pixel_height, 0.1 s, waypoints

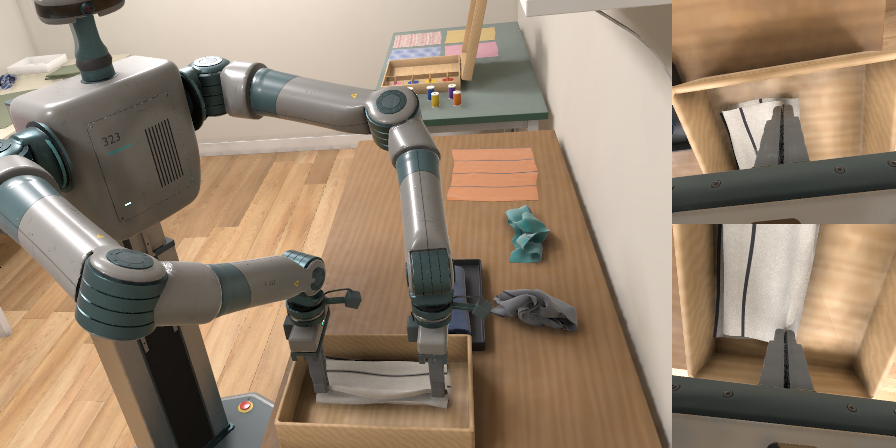R -140 857 884, 0 100 0, -16 0 -99, 3. L 76 858 847, 0 100 0, -17 0 -99, 2. Base. Camera 895, -7 50 86, 99 13 0

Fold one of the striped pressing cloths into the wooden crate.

R321386034500501501498 L437390033499501501498 B500500500
